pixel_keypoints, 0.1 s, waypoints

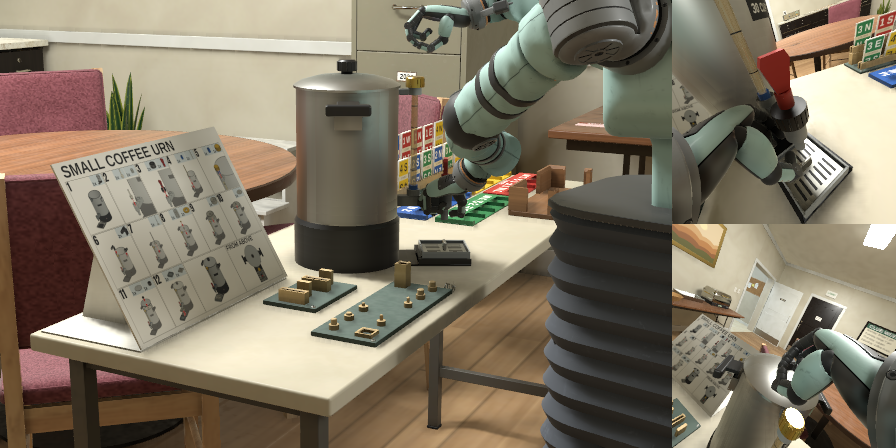R 140 -312 1874, -54 84 -9, -84 -53 11, 0, tips 14 33 89, 17 43 91, 6 37 57. L 201 -13 1984, 9 74 66, 97 8 -22, 13, tips 14 -22 91, 14 -57 92, 5 -37 62. Base. Camera 548, 0 -97 -24

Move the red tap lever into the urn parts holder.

R612156500582242500572233500t501502500i500498499m500500499 L603414501612489501598487500t500500500i501500500m500500500 B500500500
